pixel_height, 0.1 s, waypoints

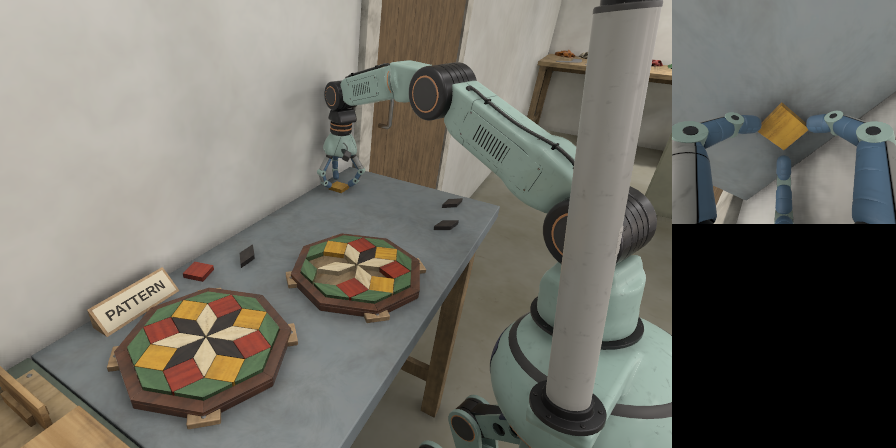R 24 506 1144, -1 100 1, -94 -1 33, 56, tips 0 -36 137, 31 18 138, -31 18 138. Base. Camera 525, 2 49 87, 100 -3 0

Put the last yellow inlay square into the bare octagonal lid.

R337184011501501500499t500500500i500500500m500500500 B500500500
